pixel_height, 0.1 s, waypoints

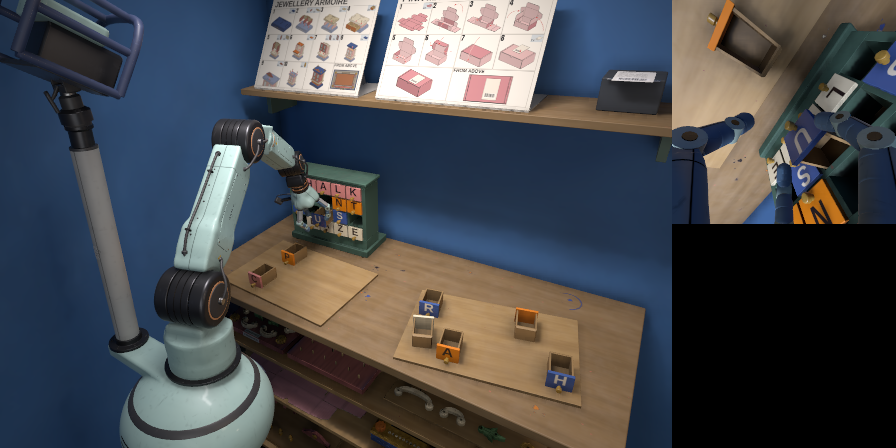R -123 714 1393, 19 94 28, 50 -34 80, 71, tips 0 -43 146, 38 22 146, -38 22 146. Base. Camera 871, -3 47 88, 100 6 0

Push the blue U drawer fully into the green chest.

R315223149499500500499t500501500i500500500m500500500 B500500500
